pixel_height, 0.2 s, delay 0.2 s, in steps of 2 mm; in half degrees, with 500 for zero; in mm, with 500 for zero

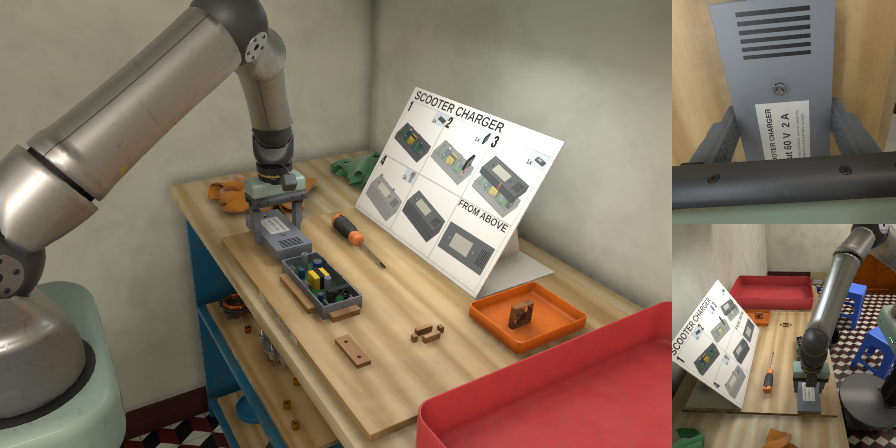R -116 550 1044, 0 100 0, -88 0 -47, 74. Camera 1391, 0 45 89, 100 -1 0

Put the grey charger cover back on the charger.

R285216448500500500490
